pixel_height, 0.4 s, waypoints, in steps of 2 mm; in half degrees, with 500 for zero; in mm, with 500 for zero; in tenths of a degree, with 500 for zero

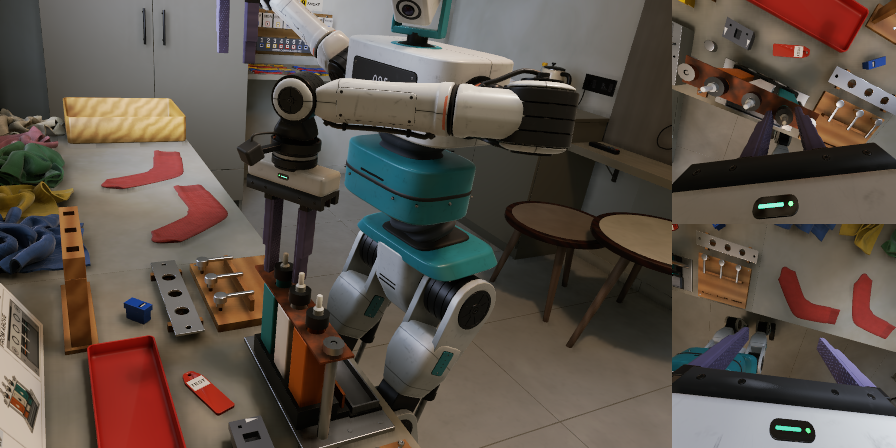R -201 168 1260, 0 100 0, -54 0 84, 128. L -34 406 751, -1 100 0, -85 0 52, 41. Base. Camera 1362, 4 40 92, 99 -10 0

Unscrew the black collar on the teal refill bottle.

R234051597 L284267478500500500460 B500500500
